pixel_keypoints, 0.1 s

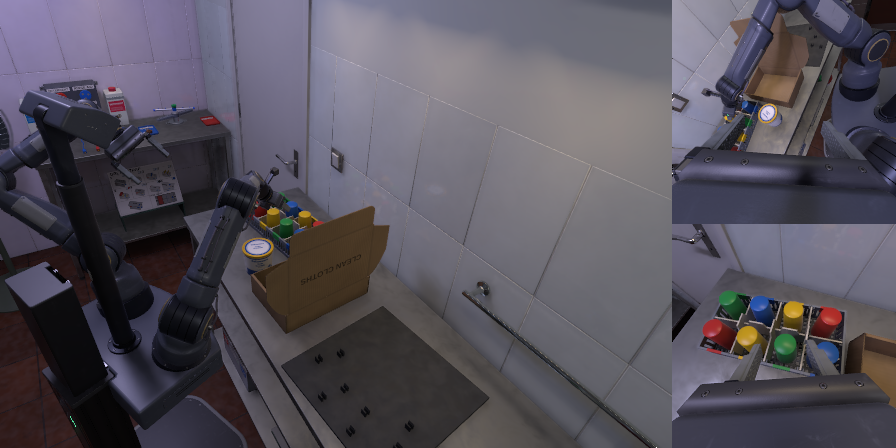R -216 -71 1625, 31 30 90, 85 33 -41, 64. L -558 -172 1275, 70 66 26, -54 73 -42, 110. Base. Camera 1982, 6 -82 -57

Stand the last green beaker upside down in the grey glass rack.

R428453496434465496451475496 L283371501 B500500500
